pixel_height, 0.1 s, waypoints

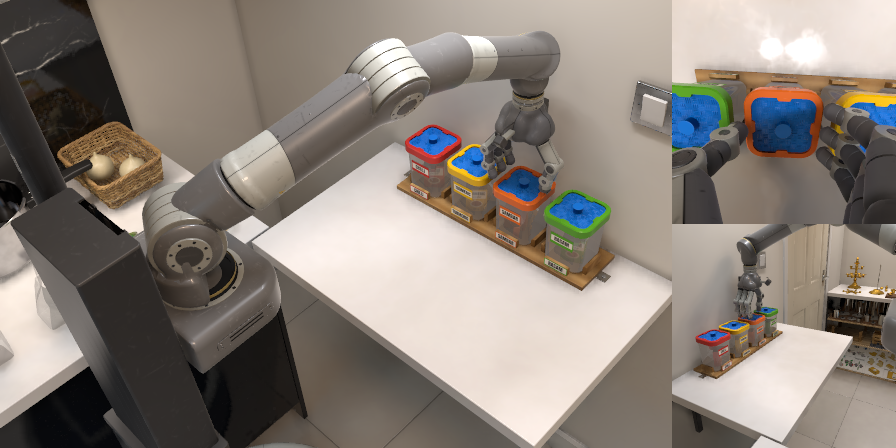R 282 1013 1220, 1 100 0, -69 0 72, 87, tips 0 -56 176, 30 54 179, 0 54 179, -30 54 179. Camera 1193, -8 67 74, 99 11 0

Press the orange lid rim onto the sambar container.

R520171187500500501529t500482500i500516500m500517500r500517500
